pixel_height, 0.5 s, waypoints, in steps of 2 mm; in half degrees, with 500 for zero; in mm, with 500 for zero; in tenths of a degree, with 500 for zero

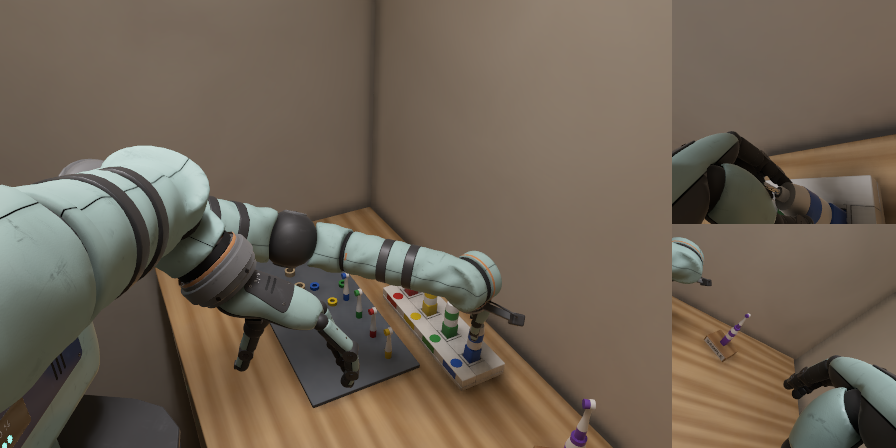R -45 381 350, 0 100 0, 99 0 -10, 81, tips 13 -10 103, 18 89 104, 3 90 105. L 242 684 711, 1 100 0, -39 0 -92, 14, tips 12 -21 104, 13 -59 105, 5 -36 62. Base. Camera 1586, -1 54 84, 100 2 0

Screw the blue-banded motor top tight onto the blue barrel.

R293364602 L476328451501551501486t501489497i501511497m500500497 B500500500
